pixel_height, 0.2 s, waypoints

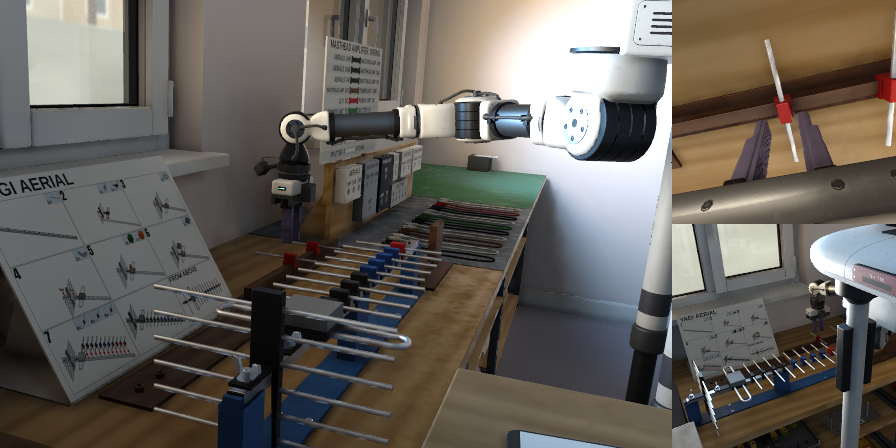R -75 320 1348, 1 100 -1, 34 0 94, 29. Base. Camera 410, 1 21 98, 100 -6 0

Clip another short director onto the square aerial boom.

R290240079500500501500 B499500500
